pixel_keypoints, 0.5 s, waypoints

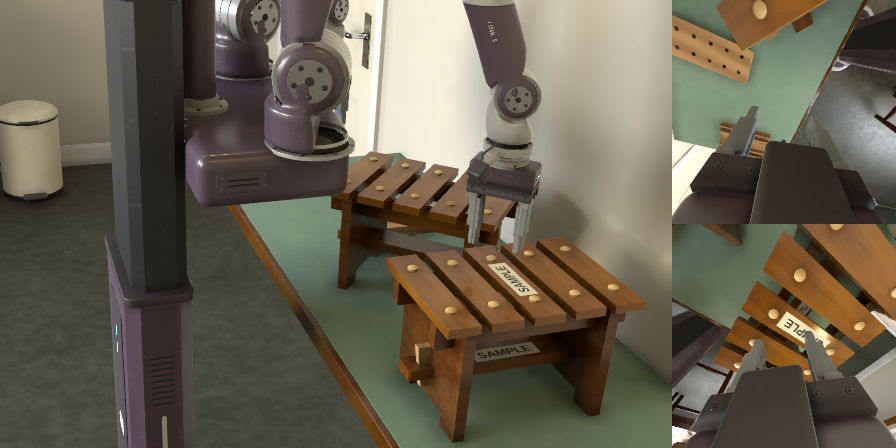R 238 21 1387, -4 91 42, 91 21 -36, 56. L -27 -207 1853, -5 91 41, -87 16 -46, 70. Base. Camera 842, 5 -91 -42

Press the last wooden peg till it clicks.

done
